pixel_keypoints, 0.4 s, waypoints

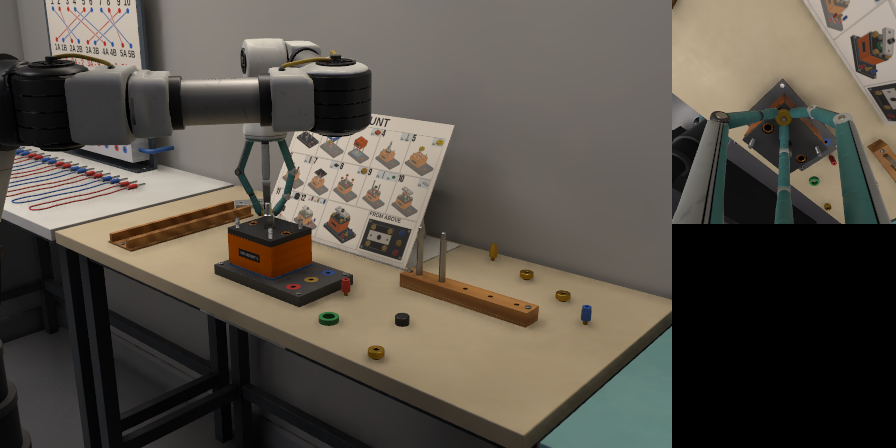R -134 -24 1452, 1 95 30, 90 13 -41, 18, tips 0 -16 198, 13 8 198, -12 8 198. Base. Camera 532, -1 -95 -31

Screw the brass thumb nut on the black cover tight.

R429390500431477502432482498t500513496i482489493m517488493 B500500500
